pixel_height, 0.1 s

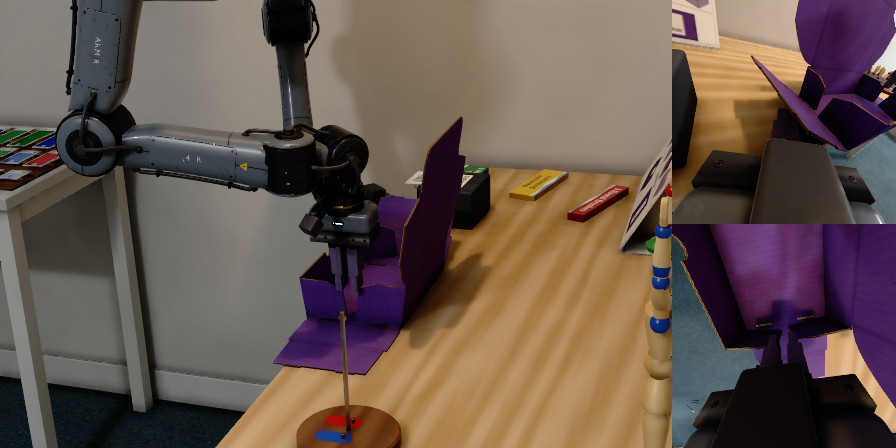R -15 653 1514, 3 100 8, 94 0 -35, 13. L 89 698 1842, 62 15 -77, -76 -9 -64, 0. Base. Camera 730, -2 35 94, 100 5 0

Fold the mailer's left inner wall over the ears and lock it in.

R349284068500500500498 L405228032 B500500500
